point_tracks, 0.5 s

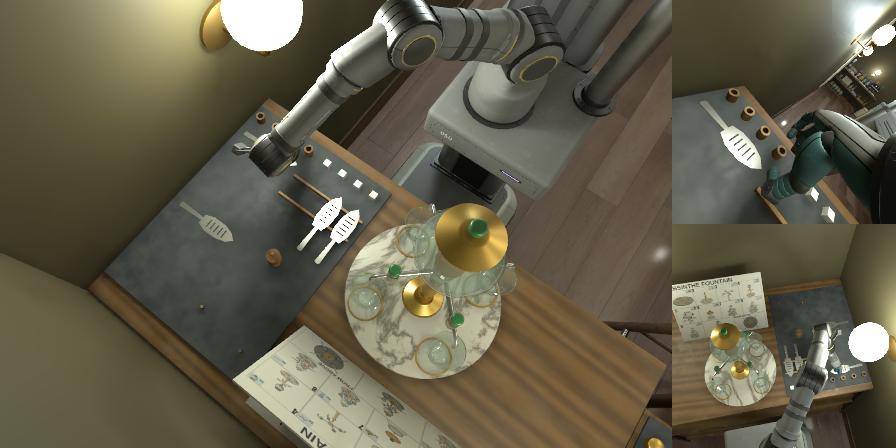R -104 -166 1084, -10 29 95, 41 -86 31, 30, tips 13 10 91, 13 69 91, 5 37 62. Base. Camera 1044, 0 -34 -94
0: (289.2, 123.1, 0.970)
1: (283.5, 158.3, 1.076)
2: (293.4, 140.2, 1.091)
3: (0.013, 0.010, 0.091)
4: (0.013, 0.069, 0.091)
5: (0.005, 0.037, 0.062)
base: (0.000, 0.000, 0.000)

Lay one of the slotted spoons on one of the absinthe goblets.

0: (264.0, 114.7, 1.004)
1: (264.6, 151.5, 1.109)
2: (277.7, 135.6, 1.123)
5: (0.006, 0.037, 0.062)
